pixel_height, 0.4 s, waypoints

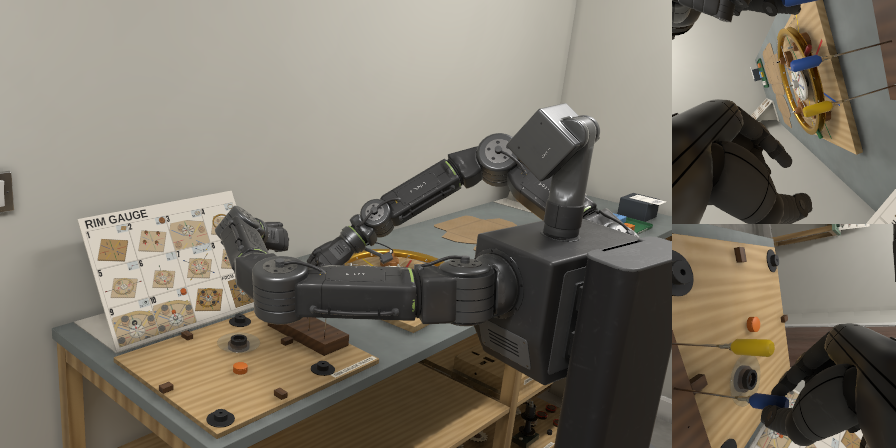R -8 630 1498, -53 80 29, -49 -1 -87, 1, tips 13 29 104, 14 49 105, 6 37 54, -8 35 49, -18 34 44. L -115 586 1578, -23 53 82, -96 0 -27, 15, tips 12 -20 104, 13 -58 105, 6 -36 62, -8 -34 55, -18 -33 50. Base. Camera 787, 2 31 95, 100 -7 0

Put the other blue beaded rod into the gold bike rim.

R323261202493508501499t501510497i502490497m500501499r500500499l500501499 L276234238500500500499t500500500i500500500m500500500r500500500l500500500 B500500500
